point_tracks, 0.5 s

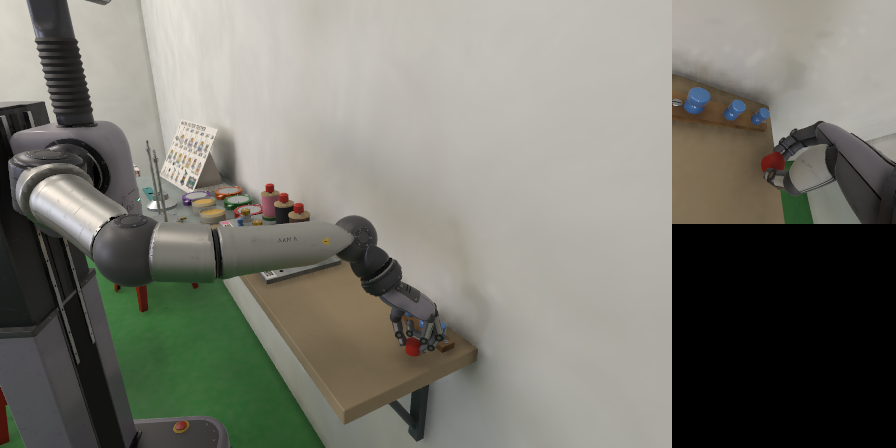R 124 189 656, 1 93 38, 96 9 -25, 19, tips 13 24 104, 20 56 105, 5 56 105, -8 34 52. Base. Camera 462, -1 -93 -38
0: (417.3, 274.9, 0.610)
1: (400.0, 338.4, 0.660)
2: (424.6, 342.3, 0.651)
3: (0.013, 0.024, 0.104)
4: (0.020, 0.056, 0.105)
5: (0.005, 0.056, 0.105)
6: (-0.008, 0.034, 0.052)
base: (0.000, 0.000, 0.000)

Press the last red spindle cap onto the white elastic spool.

0: (417.5, 271.0, 0.608)
1: (404.8, 335.7, 0.656)
2: (420.1, 338.2, 0.650)
3: (0.013, 0.039, 0.100)
4: (0.019, 0.048, 0.103)
5: (0.005, 0.047, 0.102)
6: (-0.008, 0.034, 0.049)
